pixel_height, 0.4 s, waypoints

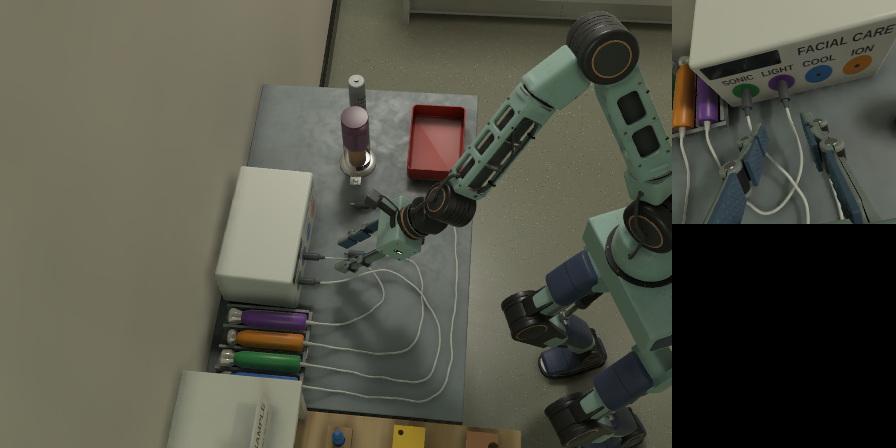R -74 1530 815, -66 74 8, 11 -1 99, 42. Camera 1612, -5 87 50, 100 6 0

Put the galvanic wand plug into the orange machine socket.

R368240066500499500500
